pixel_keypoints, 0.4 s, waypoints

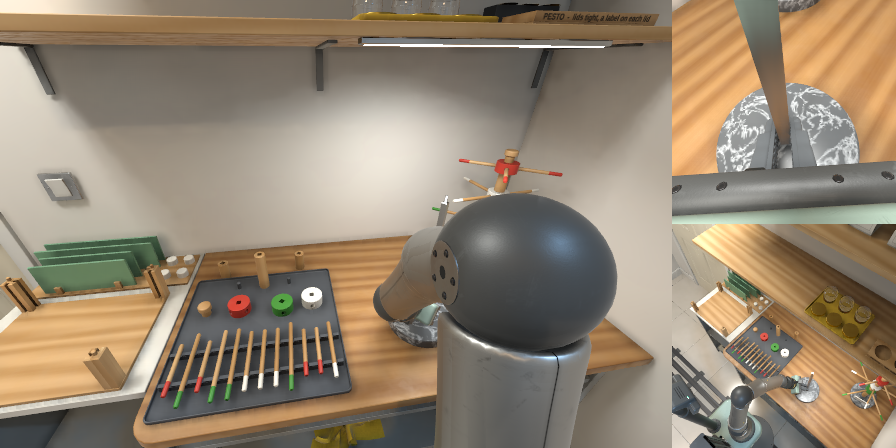R 223 209 709, 51 27 82, 75 34 -57, 12. Base. Head -9 30. Camera 600, 0 -86 -51

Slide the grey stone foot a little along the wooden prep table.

R571615496575609507596626484 B500500500
